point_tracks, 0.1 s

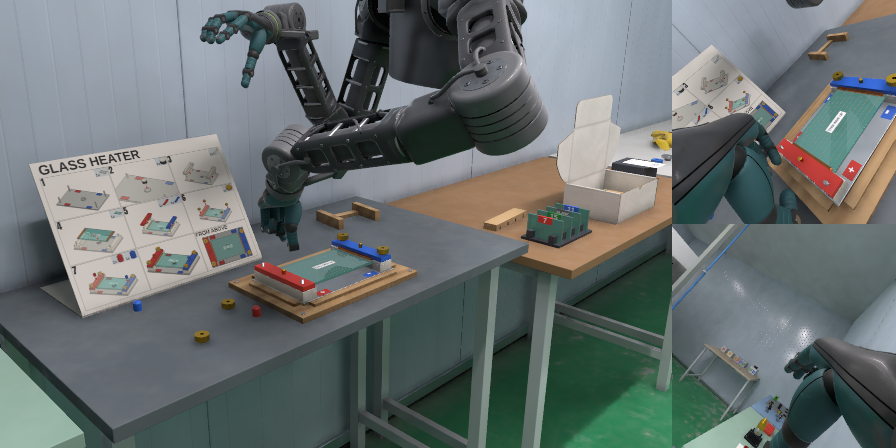R -188 -297 1213, -32 87 -38, -31 -48 -82, 96, tips 15 -12 123, 21 106 124, 4 106 125, -13 107 122. L -90 41 1211, 2 95 32, 35 29 -89, 20, tips 17 -23 107, 17 -71 108, 6 -44 74, -10 -41 66. Base. Camera 546, 0 -95 -31
0: (255.3, 10.2, 1.259)
1: (244.6, 80.3, 1.261)
2: (216.8, 36.9, 1.166)
3: (0.015, -0.012, 0.123)
4: (0.021, 0.106, 0.124)
5: (0.004, 0.106, 0.125)
6: (-0.013, 0.107, 0.122)
10: (282.9, 181.8, 1.172)
11: (288.7, 249.5, 1.193)
12: (282.5, 242.4, 1.228)
13: (0.017, -0.023, 0.107)
14: (0.017, -0.071, 0.108)
15: (0.006, -0.044, 0.074)
16: (-0.010, -0.041, 0.066)
base: (0.000, 0.000, 0.000)

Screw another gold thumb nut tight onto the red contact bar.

0: (255.3, 10.2, 1.259)
1: (244.6, 80.2, 1.261)
2: (216.8, 36.9, 1.166)
10: (276.3, 182.6, 1.175)
11: (284.5, 249.7, 1.197)
12: (273.7, 243.4, 1.229)
14: (0.016, -0.072, 0.108)
15: (0.006, -0.043, 0.073)
